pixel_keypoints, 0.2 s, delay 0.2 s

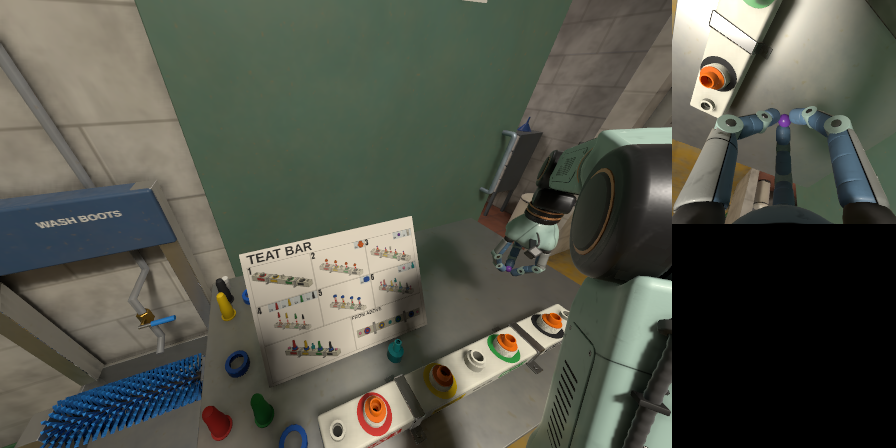R 438 109 565, 0 82 57, -42 -52 74, 13, tips 0 -14 146, 13 8 146, -13 6 147. Base. Camera 574, 0 -83 -56

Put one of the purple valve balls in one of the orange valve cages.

R747549400720610418710601404t500502499i497498498m504498498 B500500500
